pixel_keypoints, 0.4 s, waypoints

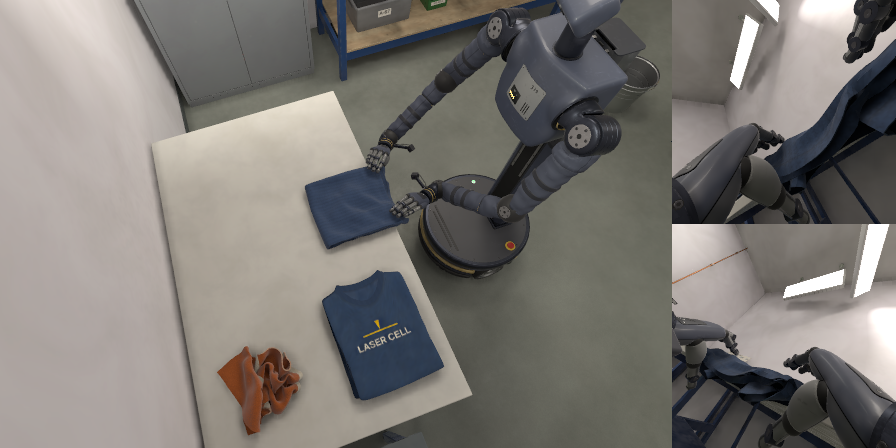R 160 -193 1558, -33 94 -13, -13 -18 -97, 96, tips 15 -12 123, 21 102 125, 4 106 125, -13 107 122, -28 105 102. L 219 -35 1483, -72 69 4, 28 23 93, 96, tips 15 12 123, 21 -102 125, 4 -106 126, -13 -107 122, -28 -103 103. Base. Camera 2113, -4 -43 -90

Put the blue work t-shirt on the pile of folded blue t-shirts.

R547391491537439488536427494t500500500i500504498m500499500r500500500l500500500 L577457494554496490550485497t500500500i500496498m500501500l500499500
